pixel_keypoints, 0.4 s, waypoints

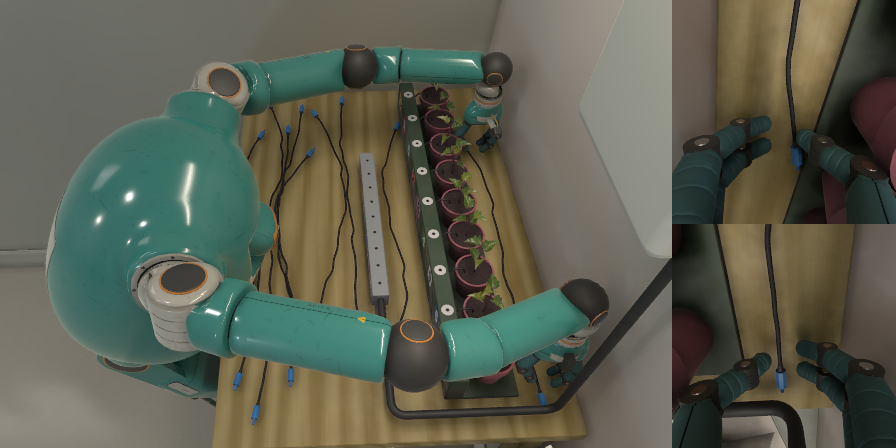R 377 277 1027, 2 68 74, 100 -3 1, 23, tips 0 -21 145, 12 19 147, -12 19 147. L 342 -196 1402, 0 58 82, -98 16 -11, 23, tips 0 20 145, 12 -20 147, -12 -19 146. Base. Camera 1009, -1 -62 -78

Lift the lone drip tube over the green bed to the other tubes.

R720682514692732514711730514t500504500i500496500m500495500 L647335510633389510642387508t500496501i500506500m500504500 B500500500
